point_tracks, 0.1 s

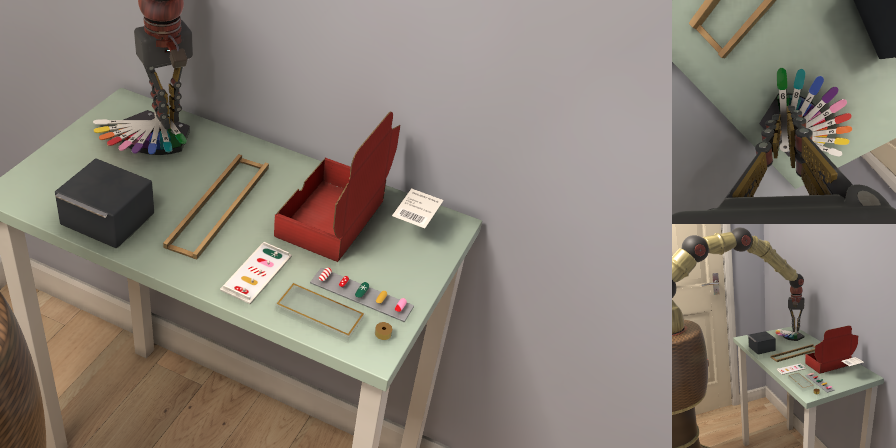R -314 -207 1680, -7 75 66, -87 28 -41, 8. Camera 1043, 8 -75 -66
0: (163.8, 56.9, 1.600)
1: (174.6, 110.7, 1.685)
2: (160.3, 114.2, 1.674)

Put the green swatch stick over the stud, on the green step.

0: (163.9, 58.4, 1.601)
1: (172.6, 112.7, 1.685)
2: (162.5, 115.1, 1.677)
